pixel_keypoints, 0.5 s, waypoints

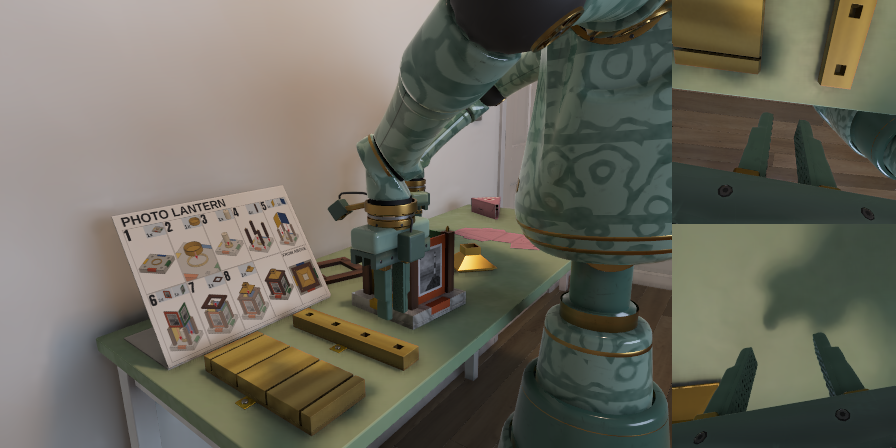R 221 23 1305, 3 97 22, -18 -21 96, 54. L 80 116 638, 5 97 23, 75 -19 64, 22. Base. Camera 394, -5 -97 -23

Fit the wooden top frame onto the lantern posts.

R575449499580515499571506499 L553498498564615498544630498 B524553619
